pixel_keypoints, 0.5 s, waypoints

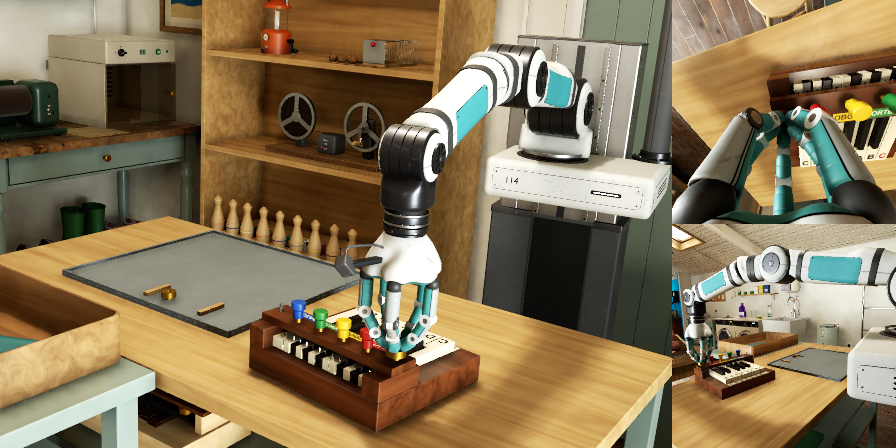R 81 153 1112, -6 96 27, 28 -24 93, 9, tips 0 -13 147, 13 -4 147, 7 10 147, -7 10 147, -12 -4 147. Base. Camera 1358, 5 -96 -26

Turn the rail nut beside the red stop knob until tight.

R567537499565669501555658496t500501499i498500500m500500500r500501500l500500500 B500500500
